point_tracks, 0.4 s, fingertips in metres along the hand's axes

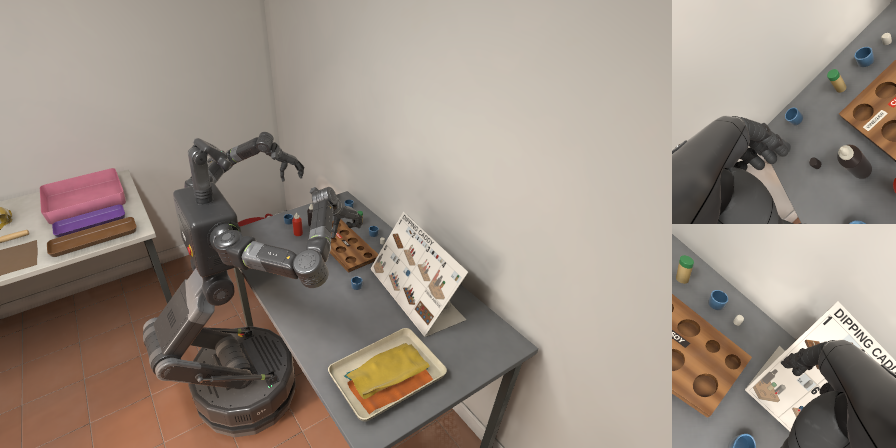R 40 22 1720, 2 81 58, 82 -35 46, 96, tips 15 -12 123, 23 106 124, 7 106 126, -10 40 70, -22 38 63. L -211 -225 2073, 3 81 58, -94 22 -26, 71, tips 15 -4 125, 21 -89 125, 4 -90 125, -13 -90 122, -28 -91 109. Base. Camera 1281, -2 -81 -58
0: (344.7, 203.4, 1.650)
1: (333.0, 233.9, 1.693)
2: (356.5, 223.5, 1.746)
3 thumb: (0.015, -0.012, 0.123)
4 index: (0.023, 0.106, 0.124)
5 middle: (0.007, 0.106, 0.126)
6 ring: (-0.010, 0.040, 0.070)
7 little: (-0.022, 0.038, 0.063)
10: (288.6, 153.5, 2.003)
11: (281.8, 178.0, 2.061)
12: (300.0, 174.3, 2.085)
13 thumb: (0.015, -0.004, 0.125)
14 index: (0.021, -0.089, 0.125)
15 middle: (0.004, -0.090, 0.125)
16 ring: (-0.013, -0.090, 0.122)
17 little: (-0.028, -0.091, 0.109)
base: (0.000, 0.000, 0.000)

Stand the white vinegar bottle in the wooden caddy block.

0: (344.7, 203.4, 1.649)
1: (333.0, 233.9, 1.693)
2: (356.6, 223.5, 1.746)
5 middle: (0.006, 0.105, 0.126)
6 ring: (-0.010, 0.040, 0.068)
7 little: (-0.021, 0.039, 0.060)
10: (288.6, 153.5, 2.003)
11: (280.3, 178.3, 2.059)
12: (301.5, 174.0, 2.087)
13 thumb: (0.015, 0.006, 0.124)
14 index: (0.023, -0.099, 0.125)
15 middle: (0.005, -0.098, 0.125)
16 ring: (-0.012, -0.061, 0.110)
17 little: (-0.025, -0.071, 0.109)
